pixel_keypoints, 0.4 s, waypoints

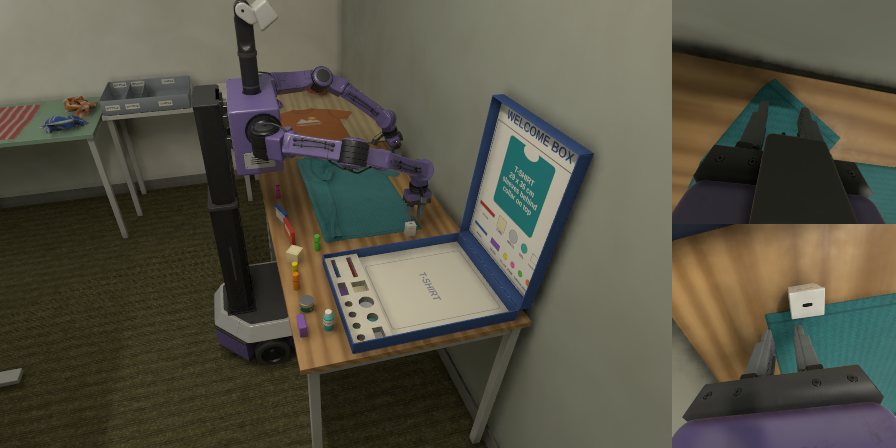R 305 -27 1733, 0 80 60, -97 15 -19, 29. L 294 -324 2133, 33 70 63, 24 58 -78, 44. Base. Camera 1056, 0 -80 -59

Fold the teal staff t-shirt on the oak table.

R579459512583497511571499511 L556374511564409511560400510 B500500500
